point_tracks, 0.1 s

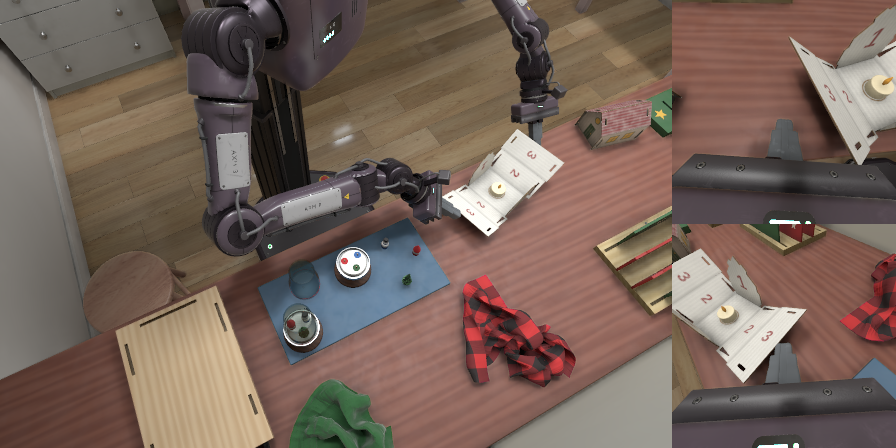R 286 -26 1007, 78 38 50, -13 88 -45, 0. L 551 -218 1151, 21 91 36, -96 27 -12, 0. Base. Camera 970, -1 -45 -89
0: (419.7, 191.8, 0.947)
1: (453.3, 208.7, 1.012)
2: (453.3, 215.9, 1.003)
10: (533.3, 99.8, 1.108)
11: (531.6, 144.9, 1.150)
12: (538.1, 143.1, 1.152)
base: (0.000, 0.000, 0.000)

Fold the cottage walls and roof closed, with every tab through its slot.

0: (414.6, 192.2, 0.982)
1: (448.5, 212.8, 1.038)
2: (447.1, 220.1, 1.029)
10: (533.3, 99.9, 1.108)
11: (531.6, 144.9, 1.150)
12: (538.2, 143.1, 1.153)
